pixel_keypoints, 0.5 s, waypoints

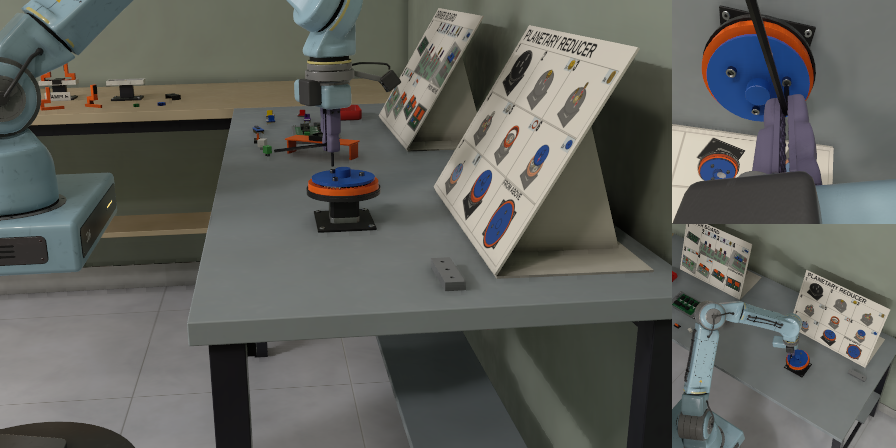R -6 -118 1189, 3 96 29, -48 -24 84, 3. Camera 349, -2 -96 -29

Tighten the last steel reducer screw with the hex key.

R494249500504374509490374492
